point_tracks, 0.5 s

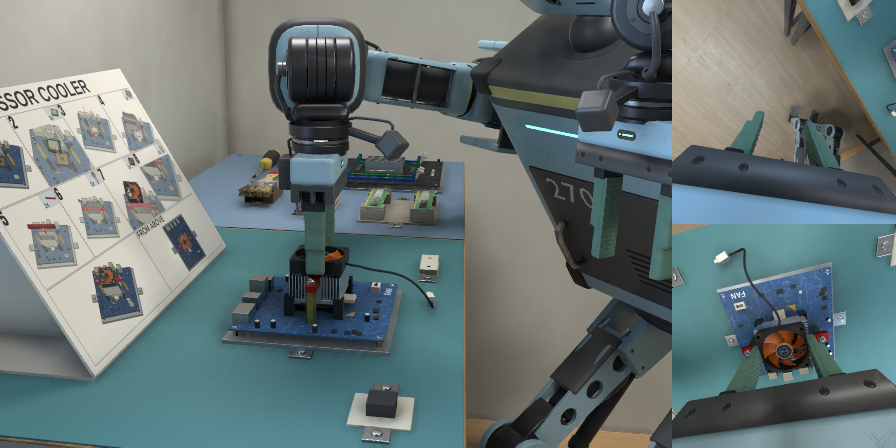R -18 34 855, -1 96 27, -14 27 -95, 59. L 260 26 651, 0 96 28, -46 -25 85, 54. Base. Camera 348, 1 -96 -28
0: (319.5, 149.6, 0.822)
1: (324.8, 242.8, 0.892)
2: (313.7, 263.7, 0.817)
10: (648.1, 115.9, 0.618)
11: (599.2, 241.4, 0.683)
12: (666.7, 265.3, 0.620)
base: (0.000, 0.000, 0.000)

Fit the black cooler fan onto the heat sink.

0: (319.0, 157.6, 0.825)
1: (324.2, 251.1, 0.890)
2: (314.7, 269.9, 0.825)
10: (647.2, 116.5, 0.618)
11: (598.5, 242.1, 0.683)
12: (666.0, 266.0, 0.620)
